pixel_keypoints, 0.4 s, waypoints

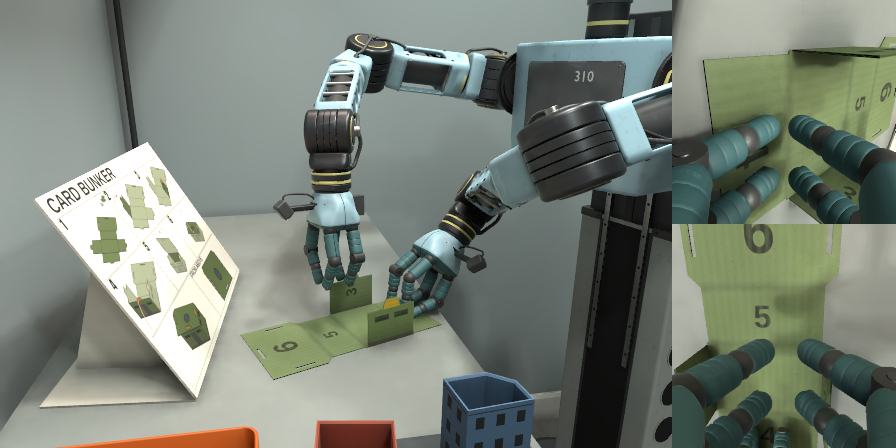R -3 81 827, 3 98 19, -46 -16 87, 13, tips 19 -13 131, 19 16 131, -19 15 131, -19 -16 131. L 111 130 871, -60 80 -9, -65 -55 -52, 4, tips 19 10 131, 19 -10 131, -19 -11 131, -19 11 131. Base. Camera 1204, -2 -96 -29

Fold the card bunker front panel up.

R501527473506642492497632484t500503499i500497499m500496499r500503499 L609530499561611498572623501t500500500i500497502m500498501r500500500 B500500500
